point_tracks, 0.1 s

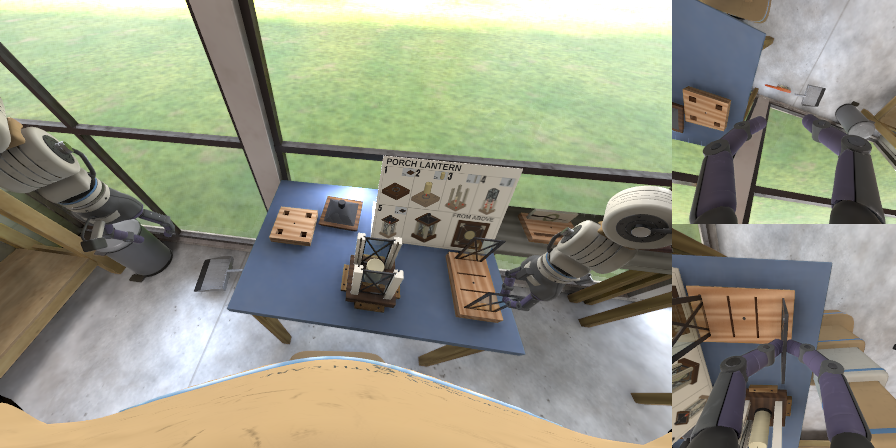R 425 179 557, 0 60 80, -14 79 -60, 0, tips 0 -7 146, 0 7 147. L -411 25 501, -5 46 89, -96 23 -17, 42, tips 0 30 146, 0 -29 147. Base. Camera 708, 0 -60 -80
0: (541.5, 274.8, 0.461)
1: (504.6, 291.0, 0.563)
2: (507.1, 298.9, 0.551)
3: (0.000, -0.007, 0.146)
4: (0.000, 0.007, 0.147)
10: (104.7, 206.1, 0.394)
11: (135.8, 237.7, 0.495)
12: (166.3, 231.1, 0.506)
13: (0.000, 0.030, 0.146)
14: (0.000, -0.029, 0.147)
base: (0.000, 0.000, 0.000)

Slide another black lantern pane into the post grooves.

0: (540.7, 274.0, 0.462)
1: (504.0, 290.3, 0.564)
2: (506.5, 298.2, 0.552)
3: (0.000, 0.010, 0.137)
4: (0.000, -0.015, 0.133)
10: (104.5, 206.1, 0.394)
11: (135.7, 237.8, 0.495)
12: (166.2, 231.1, 0.506)
